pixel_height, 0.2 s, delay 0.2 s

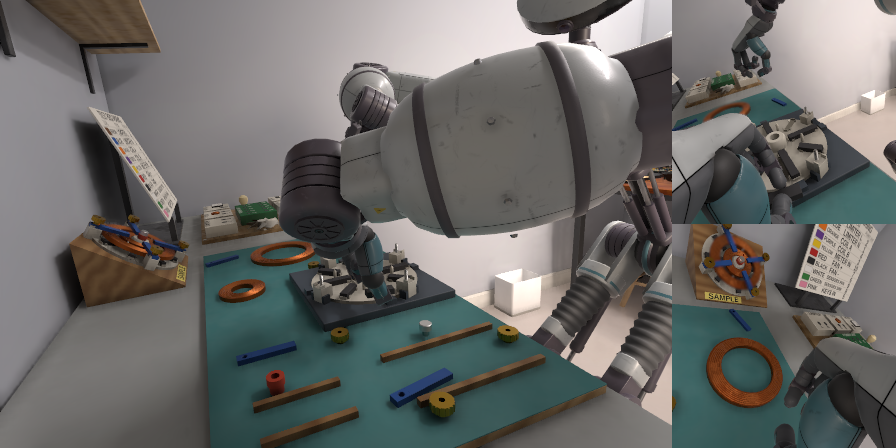R -22 190 917, 1 100 1, -87 1 50, 11, tips 24 36 133, 26 80 135, 9 55 92. L 42 248 534, 31 93 18, 22 11 -97, 0, tips 24 -43 133, 27 -72 135, 9 -54 83. Base. Camera 313, -2 25 97, 100 9 0

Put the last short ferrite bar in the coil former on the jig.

R334206123500500500501t500500500i500500500m500500500 L374256086493441496500t501494497i501504498m500499496 B500500500
